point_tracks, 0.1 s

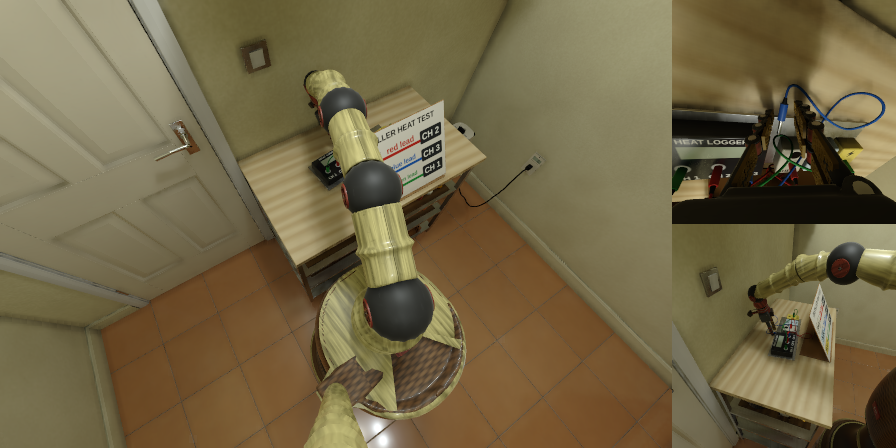R 14 -369 1209, 31 44 84, 58 -79 20, 33. Base. Camera 957, 0 -44 -90
0: (329.3, 116.8, 1.108)
1: (334.8, 142.4, 1.204)
2: (341.8, 133.6, 1.215)
base: (0.000, 0.000, 0.000)

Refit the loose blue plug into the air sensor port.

0: (329.5, 118.7, 1.118)
1: (335.0, 143.9, 1.214)
2: (342.0, 135.1, 1.225)
